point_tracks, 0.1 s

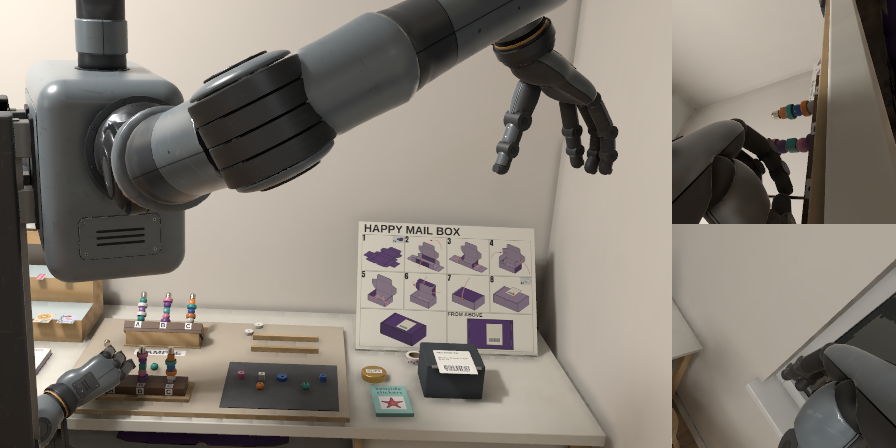R 243 -73 910, -5 96 28, 91 -7 40, 96, tips 17 -13 122, 29 106 123, 6 107 125, -18 107 121. L -430 271 1523, 0 -20 98, -86 50 10, 0, tips 17 -37 107, 24 -51 109, 6 -44 67, -13 -41 60. Base. Camera 782, 5 -96 -28
0: (557.3, 55.0, 0.876)
1: (502.5, 162.1, 0.887)
2: (583.1, 158.3, 0.933)
3: (0.017, -0.013, 0.122)
4: (0.029, 0.106, 0.123)
5: (0.006, 0.107, 0.125)
6: (-0.018, 0.107, 0.121)
10: (96.0, 387.1, 1.406)
11: (109.9, 364.6, 1.524)
12: (118.5, 359.6, 1.522)
13: (0.017, -0.037, 0.107)
14: (0.024, -0.051, 0.109)
15: (0.006, -0.044, 0.067)
16: (-0.013, -0.041, 0.060)
base: (0.000, 0.000, 0.000)

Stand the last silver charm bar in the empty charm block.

0: (557.3, 55.0, 0.876)
1: (502.4, 162.1, 0.886)
2: (583.1, 158.4, 0.933)
10: (95.9, 386.9, 1.405)
11: (109.7, 364.5, 1.524)
12: (118.5, 359.5, 1.522)
13: (0.017, -0.032, 0.107)
14: (0.025, -0.057, 0.109)
15: (0.006, -0.044, 0.069)
16: (-0.013, -0.041, 0.061)
